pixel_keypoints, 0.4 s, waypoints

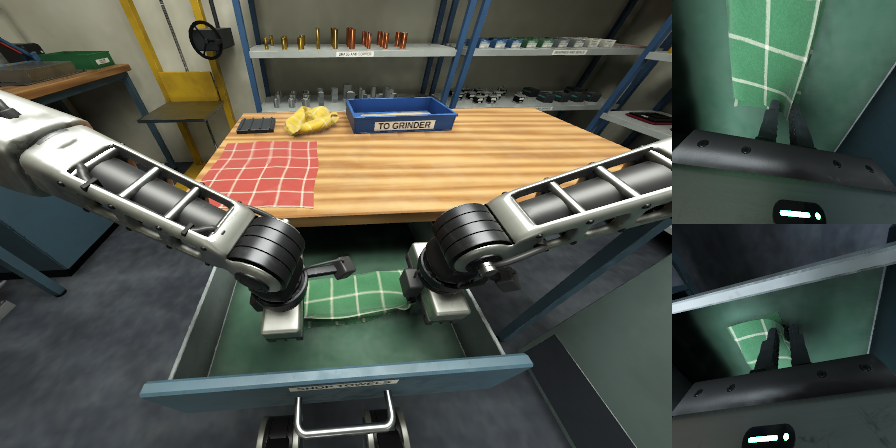R 145 145 411, -1 62 78, 7 78 -62, 16. L -71 159 392, -1 62 79, 6 79 -62, 16. Base. Head -3 43. Camera 1116, 0 -73 -68

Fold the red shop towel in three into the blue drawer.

R606572456578605463584635460 L446593458457655459458622464 B500500500 E501500
